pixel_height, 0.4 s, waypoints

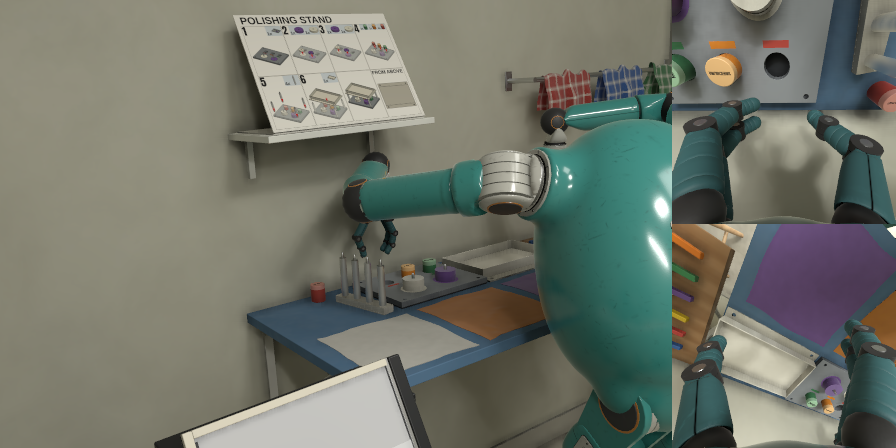R 561 377 1727, 0 100 -1, -39 -1 -92, 126, tips 0 -75 146, 12 74 147, -12 74 147. L 72 451 1722, -6 99 13, -88 1 -48, 52, tips 0 35 145, 12 -34 147, -12 -34 147. Base. Camera 558, -2 21 98, 100 7 0

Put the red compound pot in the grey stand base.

R554209181 L321260104500496500501t500500500i500500500m500500500 B500500500
